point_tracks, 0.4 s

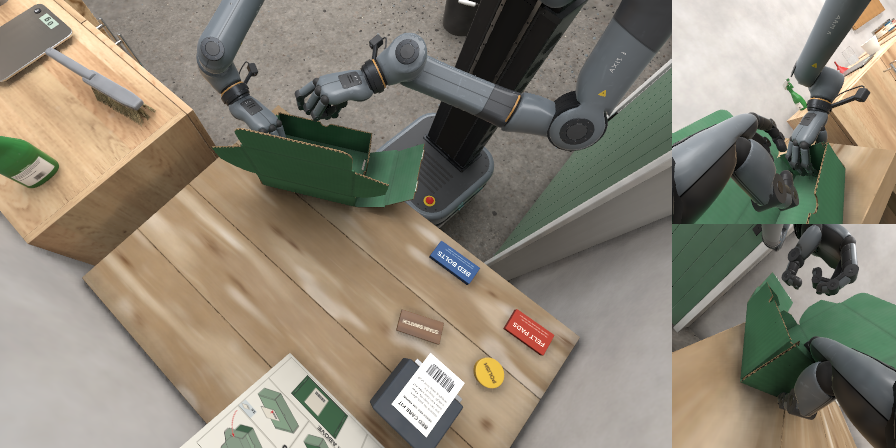R -154 -180 840, 10 70 71, 75 41 -51, 12, tips 10 37 122, 25 61 122, 6 70 124, -16 80 121. L -48 -239 749, -49 45 75, 80 -10 59, 15, tips 18 -24 107, 26 -68 109, 6 -44 75, -13 -41 67. Base. Camera 754, -2 -34 -94
0: (259.7, 103.4, 0.755)
1: (268.0, 147.8, 0.849)
2: (276.7, 151.7, 0.832)
3: (0.010, 0.037, 0.122)
4: (0.025, 0.061, 0.122)
5: (0.006, 0.070, 0.124)
6: (-0.016, 0.080, 0.121)
10: (341.0, 71.0, 0.659)
11: (319.9, 114.4, 0.759)
12: (306.3, 112.9, 0.739)
13: (0.018, -0.024, 0.107)
14: (0.026, -0.068, 0.109)
15: (0.006, -0.044, 0.075)
16: (-0.013, -0.041, 0.067)
base: (0.000, 0.000, 0.000)

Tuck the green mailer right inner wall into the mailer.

0: (260.3, 102.4, 0.754)
1: (270.2, 147.7, 0.844)
2: (275.6, 150.1, 0.834)
3: (0.010, 0.041, 0.120)
4: (0.025, 0.059, 0.121)
5: (0.006, 0.068, 0.124)
6: (-0.016, 0.078, 0.121)
10: (341.1, 70.9, 0.659)
11: (319.9, 114.3, 0.759)
12: (306.4, 112.9, 0.739)
